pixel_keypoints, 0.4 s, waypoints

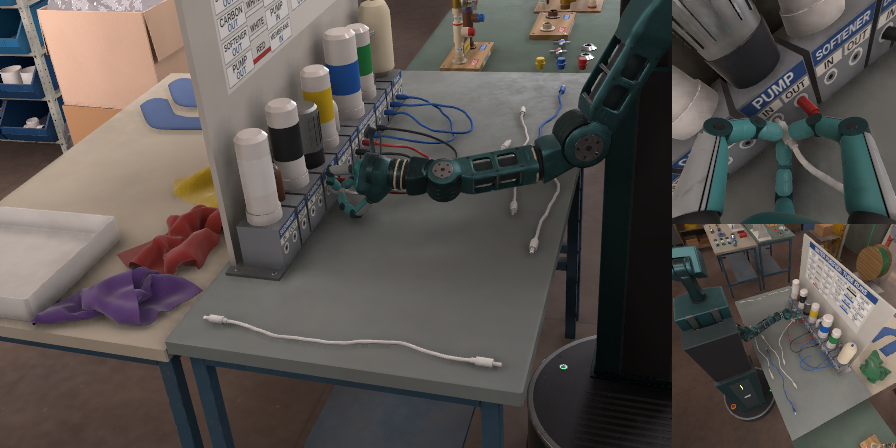R 3 -69 1730, -64 20 74, 73 48 49, 10, tips 0 -11 135, 13 7 135, -13 8 135. Base. Camera 850, -12 -86 -50

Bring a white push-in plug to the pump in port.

R536426501493445503500452500t500505497i480494484m520493484 B500500500
